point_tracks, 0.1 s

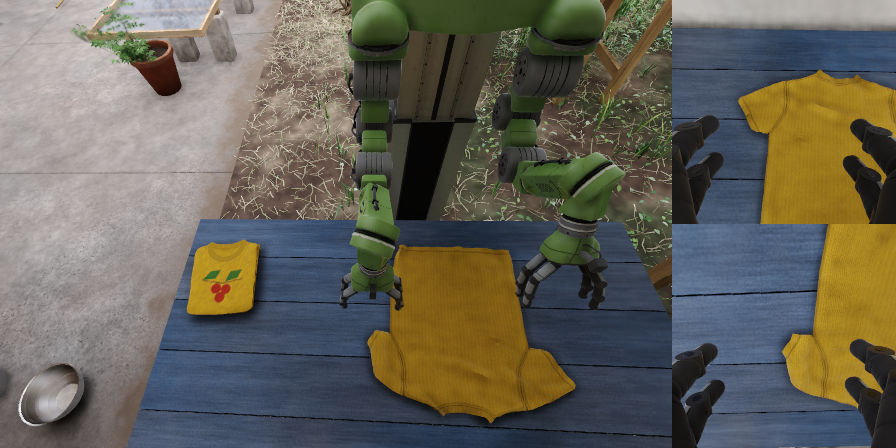R 85 180 813, 5 62 78, 100 1 -8, 112, tips 18 -64 147, 18 64 147, -18 64 147, -18 -63 147. L 457 151 697, 2 91 40, -100 -1 9, 112, tips 18 64 147, 18 -63 147, -18 -63 147, -18 63 147. Base. Camera 1750, -6 -55 -83
0: (371.6, 272.2, 0.719)
1: (342.7, 296.3, 0.818)
2: (397.7, 298.1, 0.808)
3: (0.018, -0.064, 0.147)
4: (0.018, 0.064, 0.147)
5: (-0.018, 0.064, 0.147)
6: (-0.018, -0.063, 0.147)
10: (570.2, 244.4, 0.649)
11: (522.1, 294.8, 0.703)
12: (588.9, 296.8, 0.692)
13: (0.018, 0.064, 0.147)
14: (0.018, -0.063, 0.147)
15: (-0.018, -0.063, 0.147)
16: (-0.018, 0.063, 0.147)
base: (0.000, 0.000, 0.000)

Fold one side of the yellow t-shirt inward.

0: (371.2, 276.3, 0.737)
1: (343.0, 299.5, 0.836)
2: (396.8, 301.2, 0.825)
4: (0.018, 0.065, 0.147)
6: (-0.018, -0.064, 0.147)
10: (564.6, 249.7, 0.667)
11: (518.0, 298.5, 0.720)
12: (583.3, 300.5, 0.709)
14: (0.018, -0.064, 0.147)
15: (-0.018, -0.064, 0.147)
16: (-0.018, 0.064, 0.147)
